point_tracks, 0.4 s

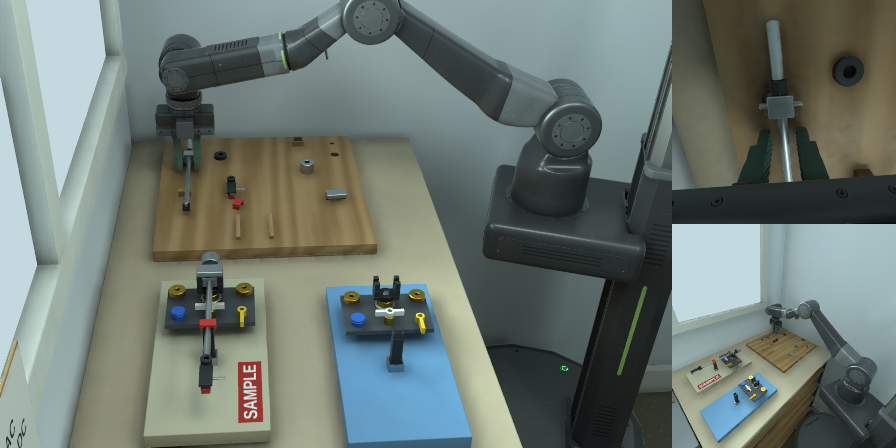R -297 -123 1691, -4 83 55, 99 -3 11, 23. Base. Camera 888, 4 -83 -55
0: (183.7, 107.7, 1.625)
1: (176.5, 162.0, 1.689)
2: (198.3, 161.5, 1.694)
base: (0.000, 0.000, 0.000)

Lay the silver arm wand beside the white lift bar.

0: (184.0, 107.7, 1.625)
1: (182.5, 161.9, 1.690)
2: (192.7, 161.7, 1.692)
